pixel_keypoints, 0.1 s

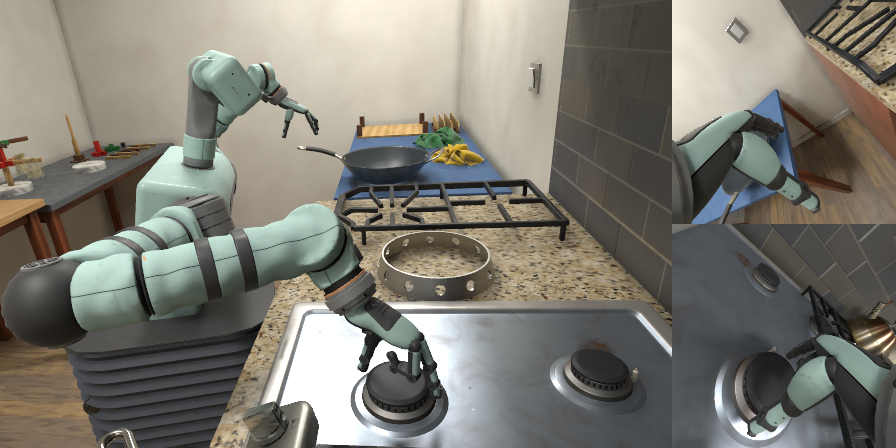R 78 193 564, 7 92 38, 84 15 -53, 61, tips 13 -11 103, 13 89 103, 6 36 62. L -112 -282 1403, 7 92 38, -98 13 -12, 81, tips 13 10 103, 18 -89 104, 3 -90 105. Base. Camera 547, -7 -92 -38

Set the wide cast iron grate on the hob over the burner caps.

R558602497531709500593742495t500500500i500500500m500500500 B500500500
